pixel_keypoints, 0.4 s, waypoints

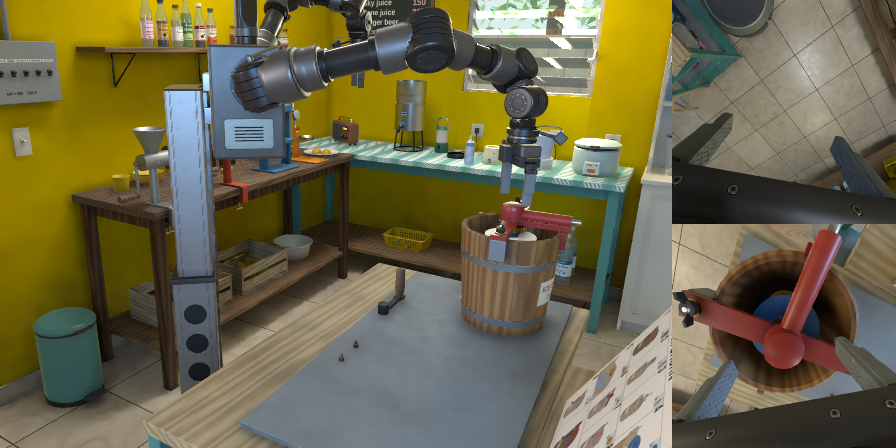R 415 -69 1285, -2 96 30, 11 30 -95, 110. L 77 -506 1999, -1 95 30, -17 -30 94, 110. Base. Camera 640, 1 -95 -30

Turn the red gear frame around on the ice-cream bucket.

R680399508664464510687488506 L521237500 B500500500
